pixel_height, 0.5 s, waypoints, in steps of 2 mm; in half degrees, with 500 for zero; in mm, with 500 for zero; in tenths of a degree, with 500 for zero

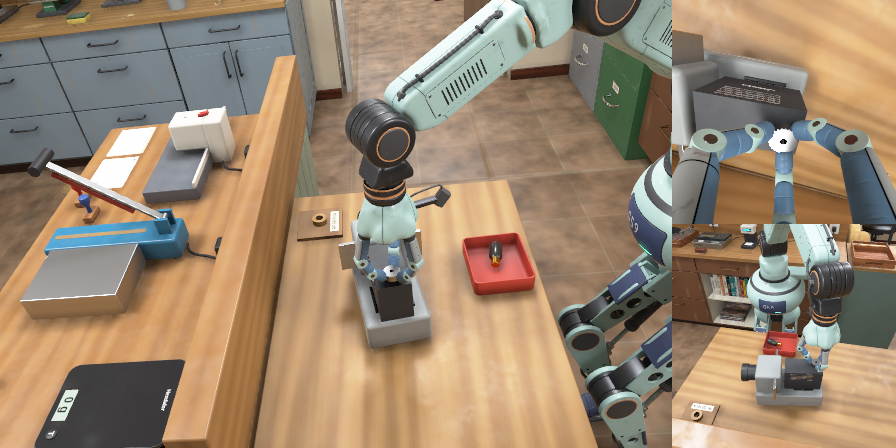R 5 640 688, -1 100 1, -21 1 -98, 20, tips 0 -19 145, 16 8 145, -15 9 145. Base. Camera 1594, -8 61 79, 99 13 0

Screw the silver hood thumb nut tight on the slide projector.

R392269478499629501486t500513494i483491490m515490491 B500500500
